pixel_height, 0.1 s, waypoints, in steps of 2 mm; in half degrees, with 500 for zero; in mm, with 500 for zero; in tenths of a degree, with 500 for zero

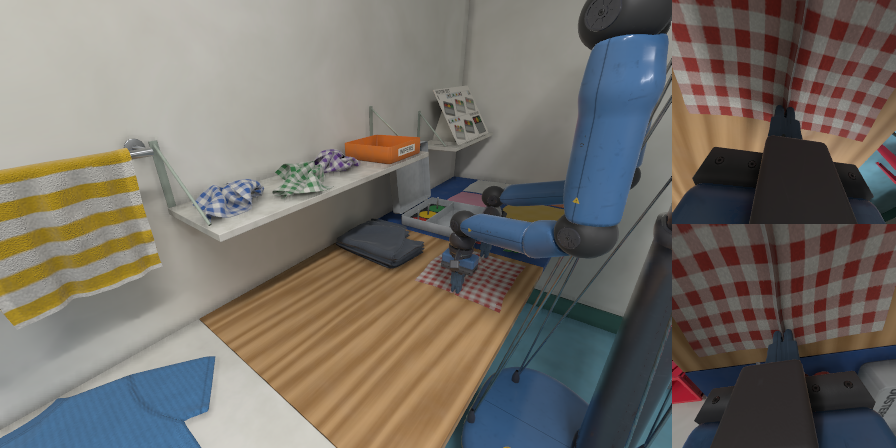R 516 614 1027, 0 100 1, -75 -1 66, 2. L 342 614 827, -1 100 0, 75 1 -66, 2. Base. Camera 1408, -3 41 91, 100 6 0

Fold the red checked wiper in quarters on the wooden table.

R485247409500500499498 L456281409500499500498 B500501500
